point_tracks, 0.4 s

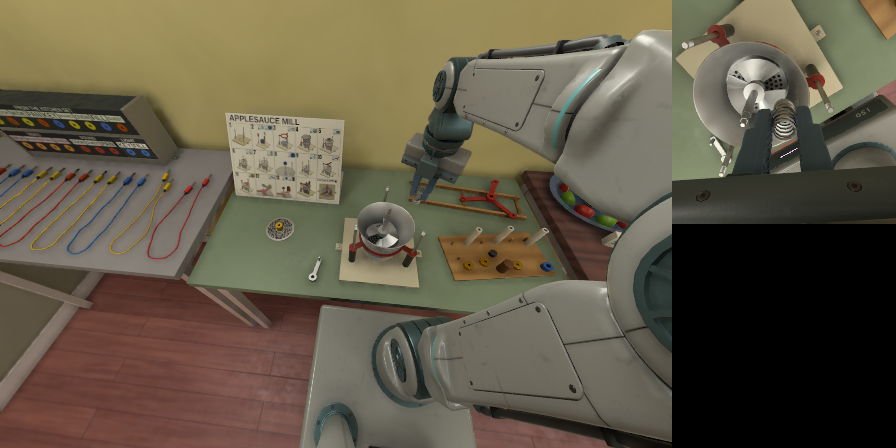R 193 -74 513, 1 58 81, 81 47 -34, 18. Base. Camera 651, 0 -59 -81
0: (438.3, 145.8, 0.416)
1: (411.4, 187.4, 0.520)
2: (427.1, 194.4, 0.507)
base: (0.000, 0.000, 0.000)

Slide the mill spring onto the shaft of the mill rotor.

0: (411.4, 140.1, 0.408)
1: (391.1, 184.4, 0.510)
2: (402.8, 189.8, 0.500)
